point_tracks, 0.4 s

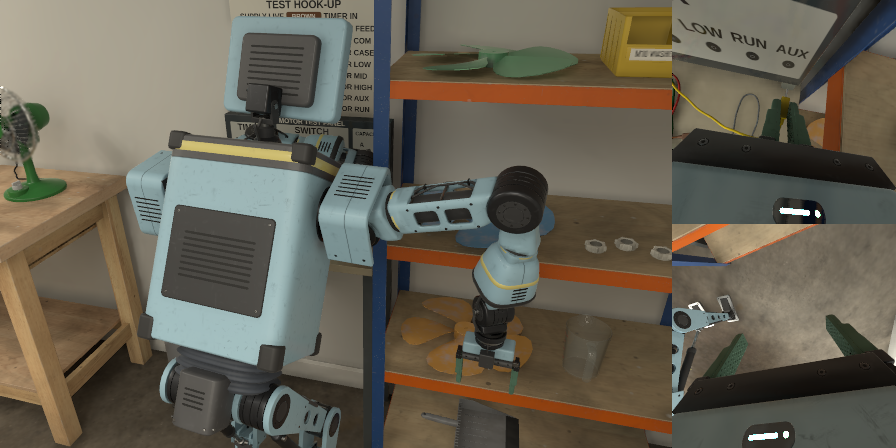R 353 374 1258, 3 90 43, 93 13 -34, 110. L 127 -88 1710, 22 38 90, 95 11 -28, 11. Base. Camera 1611, -3 -90 -44
0: (488.5, 340.2, 1.206)
1: (456.3, 374.7, 1.281)
2: (512.6, 387.4, 1.236)
10: (368.3, 178.7, 1.602)
11: (379.1, 196.2, 1.706)
12: (369.8, 195.3, 1.714)
base: (0.000, 0.000, 0.000)

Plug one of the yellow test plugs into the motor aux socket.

0: (488.4, 340.0, 1.206)
1: (456.1, 374.6, 1.281)
2: (512.5, 387.3, 1.236)
10: (371.3, 177.4, 1.624)
11: (379.7, 194.5, 1.729)
12: (373.7, 194.0, 1.734)
